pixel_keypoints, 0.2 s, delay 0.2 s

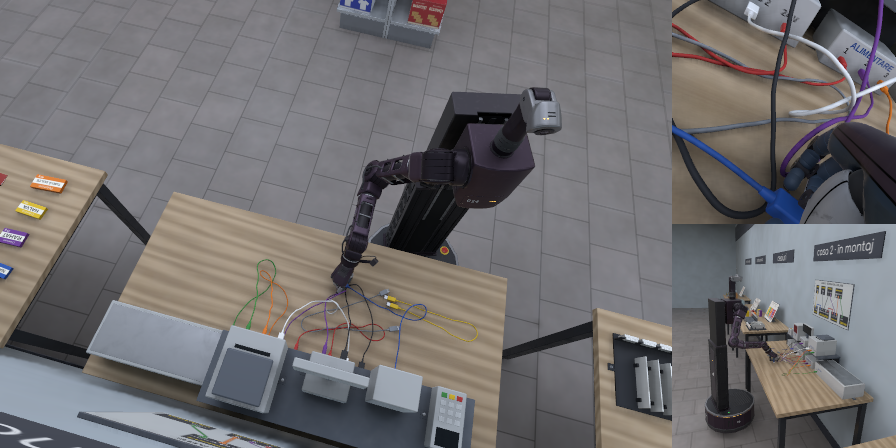R 33 227 1457, 6 50 86, -59 71 -38, 13, tips 14 21 90, 15 58 91, 5 36 62, -8 34 56, -18 33 50. Base. Camera 2210, 6 -43 -90

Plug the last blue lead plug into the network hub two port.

R507573500510588498506595501t500505500i500496500m500500500r500500500l500500500
